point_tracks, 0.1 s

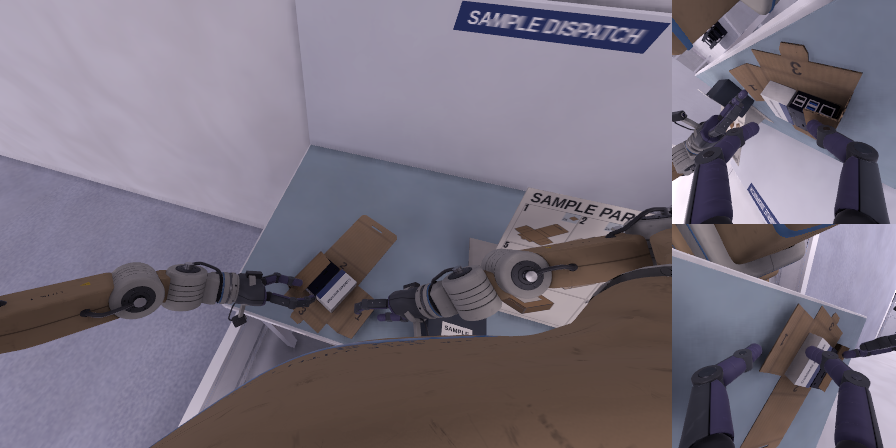R 79 201 579, -57 40 72, -81 -38 -44, 51, tips 0 -34 146, 0 33 147. L -76 150 590, 83 16 53, -48 -29 83, 55, tips 0 35 146, 0 -37 147. Base. Head -18 57. Camera 643, 0 -54 -84
0: (412.6, 303.6, 0.493)
1: (382.0, 316.4, 0.595)
2: (358.1, 309.1, 0.564)
3: (0.000, -0.034, 0.146)
4: (0.000, 0.033, 0.147)
10: (248.4, 287.5, 0.526)
11: (295.8, 281.2, 0.621)
12: (308.0, 297.7, 0.559)
13: (0.000, 0.035, 0.146)
14: (0.000, -0.037, 0.147)
base: (0.000, 0.000, 0.000)
head: (-0.313, 0.996)

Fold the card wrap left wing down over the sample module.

0: (411.6, 305.3, 0.492)
1: (381.1, 317.8, 0.594)
2: (357.1, 310.6, 0.563)
10: (249.1, 288.2, 0.530)
11: (295.2, 281.3, 0.630)
12: (309.3, 300.1, 0.557)
13: (0.000, 0.047, 0.147)
head: (-0.310, 0.995)
